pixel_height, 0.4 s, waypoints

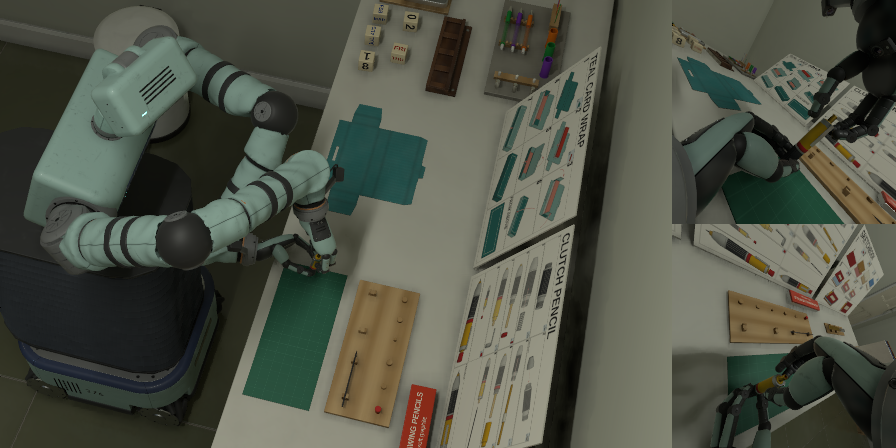R 4 1667 984, -15 98 12, 42 18 -89, 23, tips 13 21 105, 18 57 105, 4 56 105. L -10 1731 995, 76 18 -63, -64 0 -77, 10, tips 12 -28 104, 17 -50 105, 3 -50 104. Base. Camera 1777, 2 84 54, 100 -2 0

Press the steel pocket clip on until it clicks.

R318252119499500499497t500501500i500499500m499499499 L310266045500500500490t502479492i500515494m501508496 B500500500
